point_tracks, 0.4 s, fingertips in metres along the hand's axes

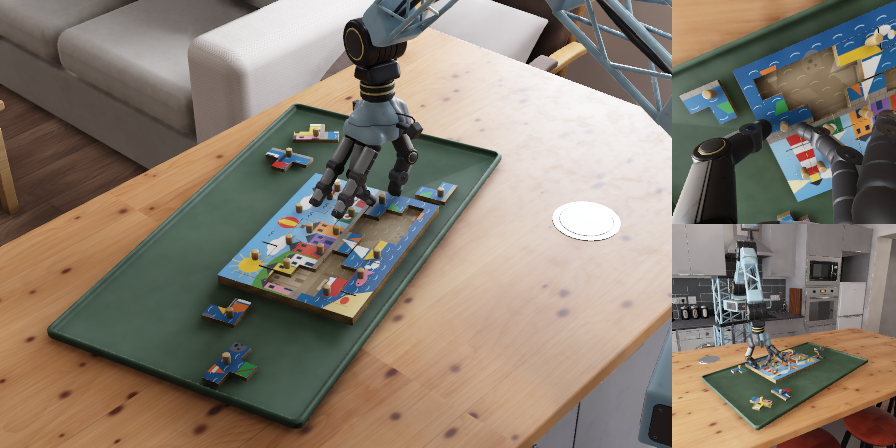R 82 -62 1991, 6 89 45, -79 32 -52, 32, tips 0 -29 176, 30 120 161, 0 26 179, -30 122 159. Base. Camera 1160, -3 -81 -58
0: (378.2, 125.5, 1.936)
1: (392.3, 184.0, 2.004)
2: (369.8, 192.7, 1.977)
3 thumb: (0.000, -0.029, 0.176)
4 index: (0.030, 0.120, 0.161)
5 middle: (0.000, 0.026, 0.179)
6 ring: (-0.030, 0.122, 0.159)
base: (0.000, 0.000, 0.000)

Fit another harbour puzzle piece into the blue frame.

0: (377.3, 117.4, 1.931)
1: (391.7, 176.4, 1.998)
2: (368.1, 184.9, 1.971)
4 index: (0.030, 0.125, 0.157)
5 middle: (0.000, 0.027, 0.179)
6 ring: (-0.030, 0.125, 0.157)
